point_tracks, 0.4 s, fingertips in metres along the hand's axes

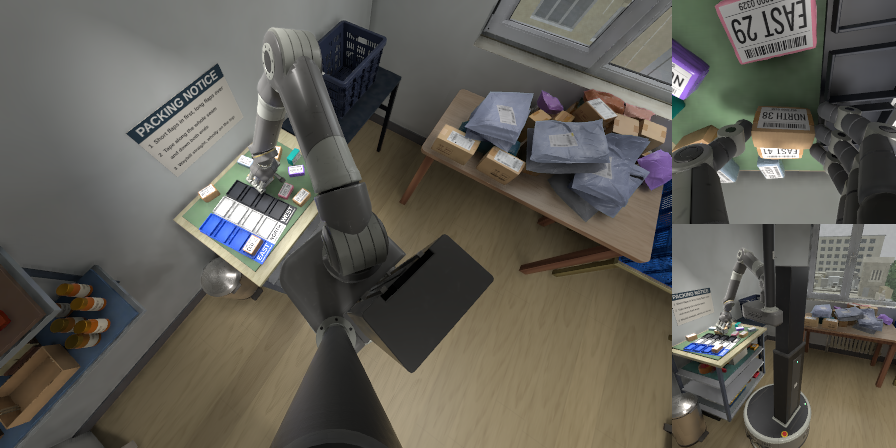R -335 -220 1070, -26 16 95, -60 74 -30, 76, tips 0 -51 176, 30 50 178, 0 48 178, -30 48 178. Base. Camera 983, 0 -36 -93
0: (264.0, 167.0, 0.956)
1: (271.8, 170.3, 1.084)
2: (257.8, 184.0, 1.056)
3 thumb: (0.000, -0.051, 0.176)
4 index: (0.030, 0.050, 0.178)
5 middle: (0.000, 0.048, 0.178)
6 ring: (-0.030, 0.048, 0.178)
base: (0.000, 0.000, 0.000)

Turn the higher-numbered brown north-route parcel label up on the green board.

0: (261.7, 165.1, 0.954)
1: (270.2, 170.3, 1.081)
2: (258.4, 182.0, 1.058)
3 thumb: (0.000, -0.043, 0.175)
4 index: (0.030, 0.047, 0.178)
5 middle: (0.000, 0.043, 0.178)
6 ring: (-0.030, 0.042, 0.178)
